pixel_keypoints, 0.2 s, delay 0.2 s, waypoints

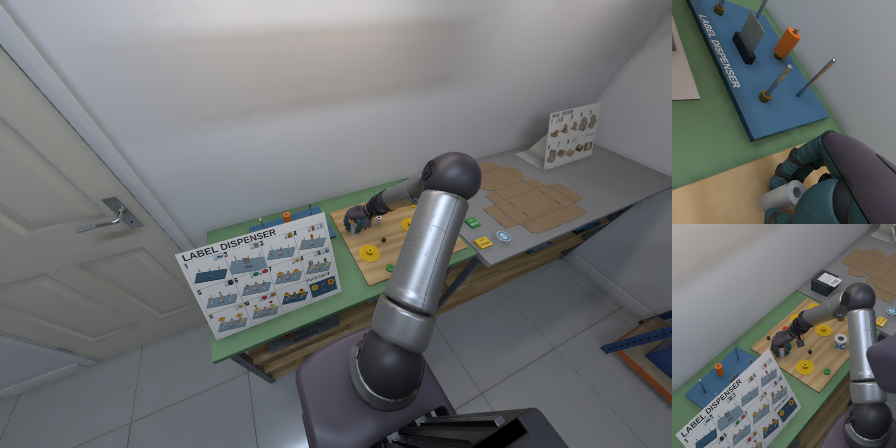R 73 23 956, 0 66 75, -86 -38 34, 17, tips 15 30 124, 24 61 126, 6 62 126, -10 40 67, -21 39 60. Base. Camera 763, 0 -67 -75

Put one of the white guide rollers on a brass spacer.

R518468472518501478513498472t501509498i499497498m500495498r500500498l501500497 B501500500
